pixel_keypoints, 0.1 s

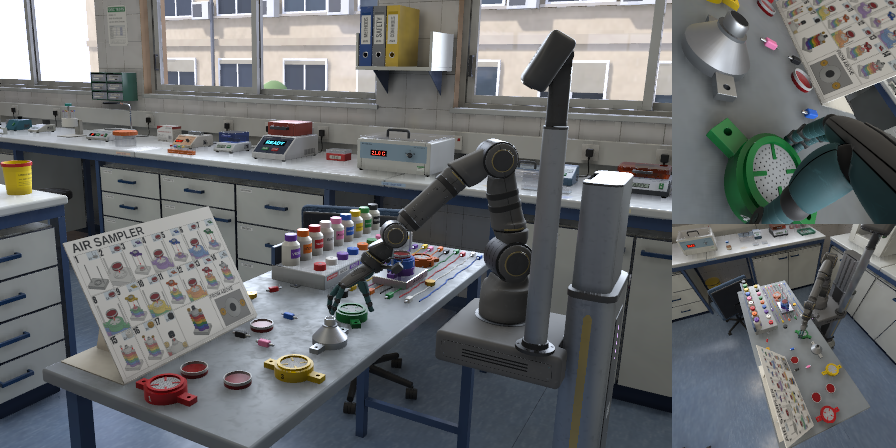R 39 213 1595, -1 97 24, -98 3 -17, 81, tips 12 -10 103, 18 89 104, 3 89 106. Base. Camera 606, 1 -97 -24

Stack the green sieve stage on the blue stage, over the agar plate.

R515553499533621499497623500t500500500i500501500m500500500 B500500500
